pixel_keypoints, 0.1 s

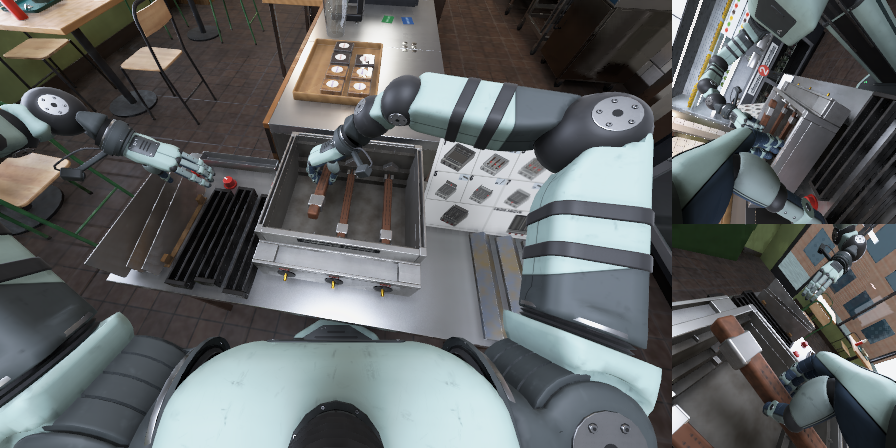R -30 -109 561, 0 50 87, -99 -14 8, 17, tips 12 23 104, 17 53 105, 3 53 105, -10 53 102. L -334 -98 506, 11 35 93, -98 -9 15, 81, tips 13 10 103, 18 -89 104, 3 -89 105, -11 -90 102. Base. Head 0 60. Camera 1388, 0 -49 -87

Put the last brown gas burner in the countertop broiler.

R467375543477432537469430535t501537481i500477490m501488494r500494498 L303381499 B500500500
